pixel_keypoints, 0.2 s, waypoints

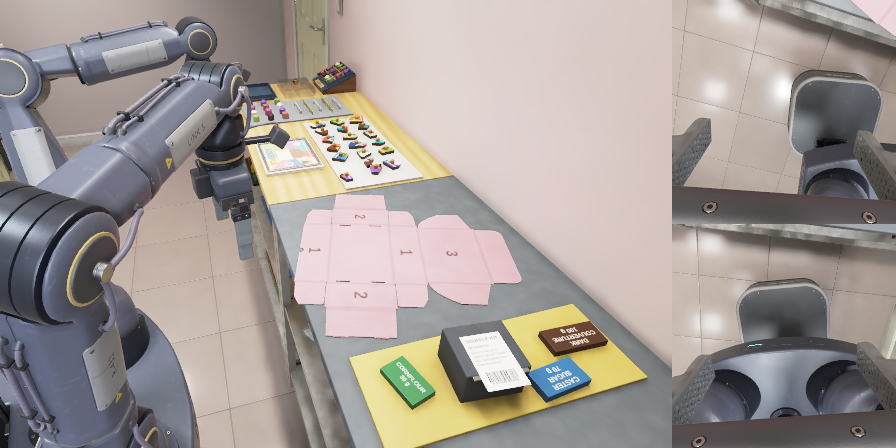R -162 11 701, 0 83 56, 48 50 -72, 110. L -266 -167 966, 0 83 56, 48 50 -72, 110. Base. Camera 708, 0 -83 -56

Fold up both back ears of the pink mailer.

R386405501 L369302501 B538550477
